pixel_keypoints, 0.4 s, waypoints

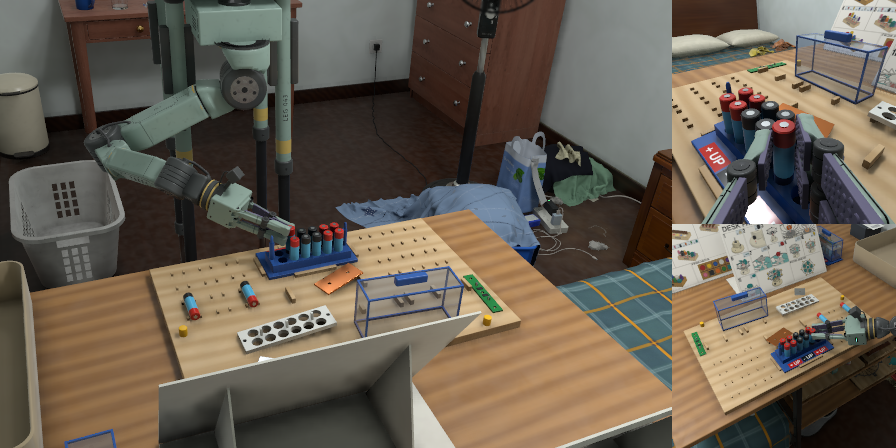R -108 11 1380, 90 43 -11, -33 48 -81, 17. Base. Camera 833, 4 -85 -53

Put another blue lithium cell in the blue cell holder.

R394476504449508502443519506 B500500500
